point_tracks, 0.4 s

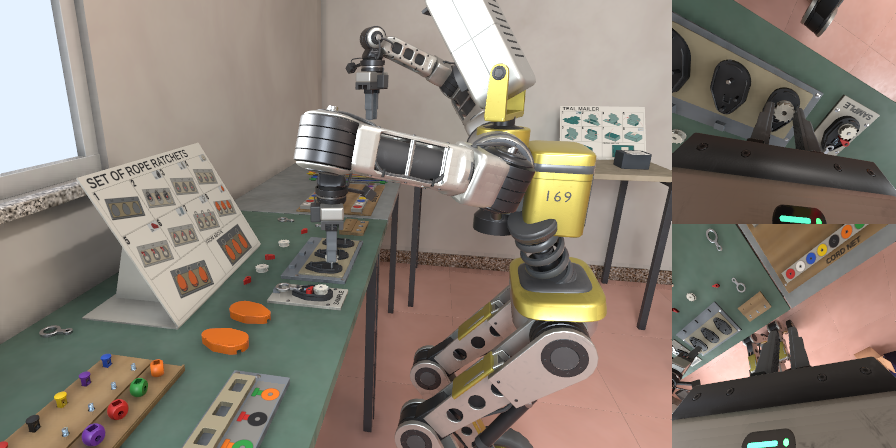R 103 -317 1327, 0 95 31, 54 -26 80, 15. L -10 65 1007, 0 95 31, 4 31 -95, 27. Base. Camera 425, 0 -95 -31
0: (371.3, 71.1, 1.290)
1: (367.5, 114.8, 1.313)
2: (373.2, 114.0, 1.341)
10: (330.5, 200.1, 0.969)
11: (330.8, 256.5, 0.984)
12: (330.2, 248.6, 1.029)
base: (0.000, 0.000, 0.000)

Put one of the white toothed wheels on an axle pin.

10: (330.4, 204.9, 0.971)
11: (330.6, 258.7, 0.999)
12: (330.3, 255.2, 1.018)
